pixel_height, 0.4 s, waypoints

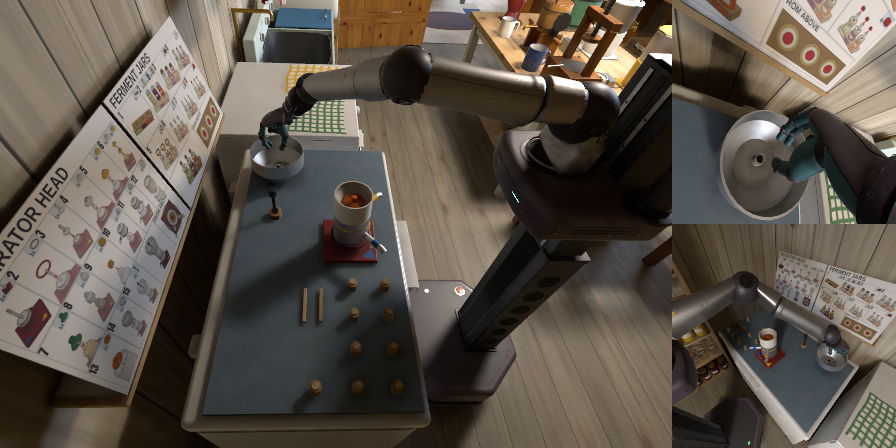R -165 674 879, -1 100 0, -96 -1 28, 27, tips 15 26 124, 24 68 125, 6 68 125, -10 40 66, -21 39 60. Base. Camera 801, 3 77 64, 100 -4 0

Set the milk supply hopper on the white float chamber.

R277166040500500500514t500493500i500507500m500507501r500500500l500500500 B500500500
